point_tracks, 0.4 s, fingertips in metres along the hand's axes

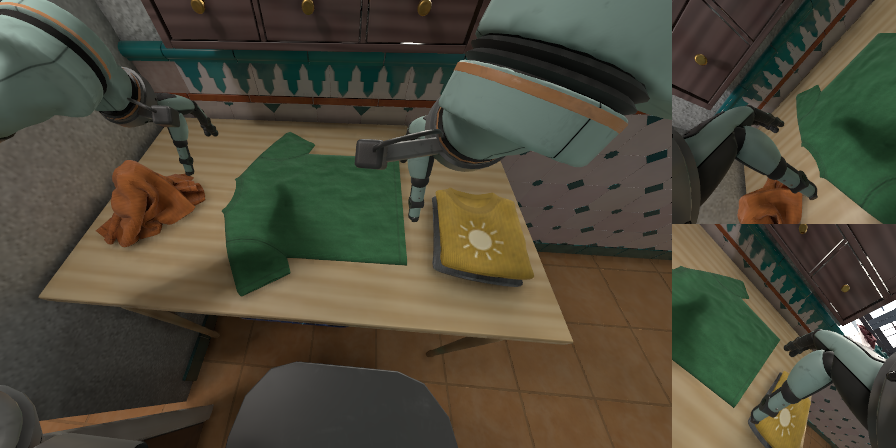R 97 -54 315, 2 55 83, 8 -83 55, 81, tips 13 -10 103, 18 89 104, 3 90 105. L -233 -129 418, 2 55 83, -8 83 -55, 81, tips 13 10 103, 18 -89 104, 3 -89 105. Base. Head 5 45. Camera 1281, -2 -54 -84
0: (442.2, 87.1, 0.215)
1: (413.6, 212.8, 0.288)
2: (406.9, 155.2, 0.343)
3 thumb: (0.013, -0.010, 0.103)
4 index: (0.018, 0.089, 0.104)
5 middle: (0.003, 0.090, 0.105)
10: (155.6, 73.7, 0.318)
11: (187.6, 168.7, 0.391)
12: (210.5, 129.8, 0.446)
13 thumb: (0.013, 0.010, 0.103)
14 index: (0.018, -0.089, 0.104)
15 middle: (0.003, -0.089, 0.105)
base: (0.000, 0.000, 0.000)
head: (0.087, 0.786)

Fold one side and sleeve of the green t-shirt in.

0: (427.9, 126.7, 0.249)
1: (405.5, 230.3, 0.321)
2: (400.6, 175.1, 0.376)
10: (173.0, 101.8, 0.351)
11: (199.2, 184.8, 0.423)
12: (219.4, 147.0, 0.479)
